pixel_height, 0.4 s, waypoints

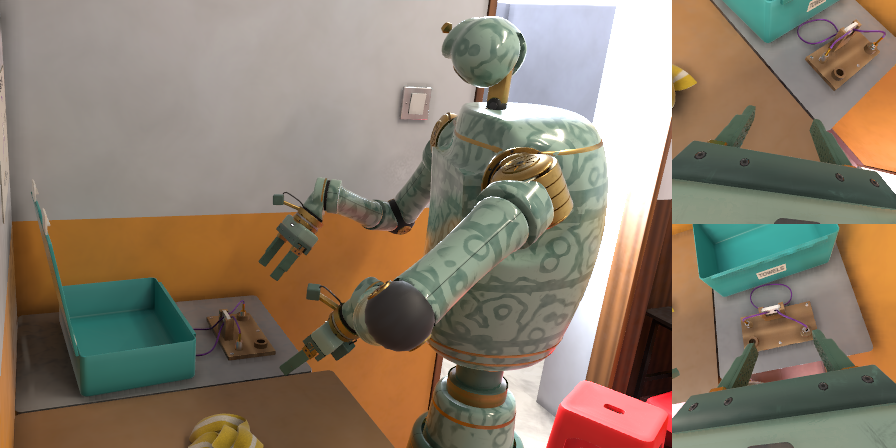R -100 540 1404, -55 80 -23, -40 -1 92, 77. L -16 616 1131, -60 74 30, 44 -1 90, 77. Base. Camera 695, 3 29 96, 100 -9 0

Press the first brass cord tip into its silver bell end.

R270264163500500498500 L298357080 B500500500
